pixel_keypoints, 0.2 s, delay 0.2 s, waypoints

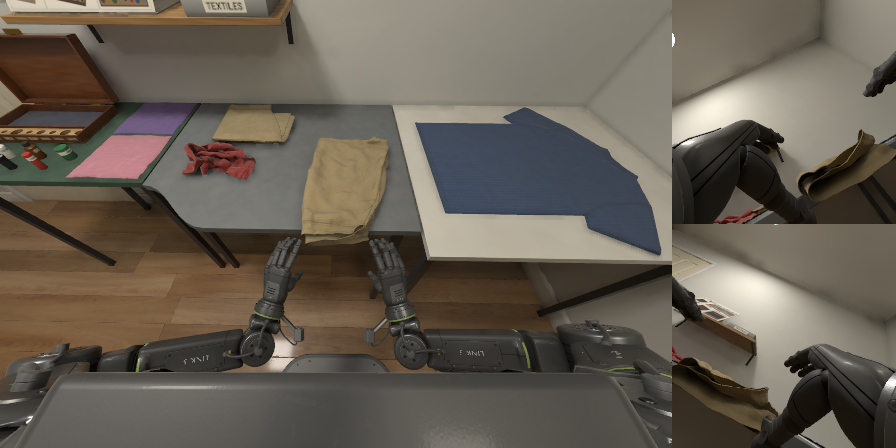R 90 88 553, -33 -52 79, 1 -83 -55, 81, tips 12 -11 103, 18 89 104, 4 89 105, -11 90 102, -24 88 86. L -93 86 555, 36 -51 78, 0 84 55, 81, tips 12 10 103, 18 -89 104, 3 -89 105, -11 -90 102, -23 -87 86. Base. Head 0 54. Camera 535, 0 -58 -81

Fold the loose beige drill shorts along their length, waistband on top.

R555597523528566519531521522t500500500i500500500m500499500r500500500l500500500 L439596526467565521464520523t500501500i500500500m500501500r500500500l500499500 B500500500
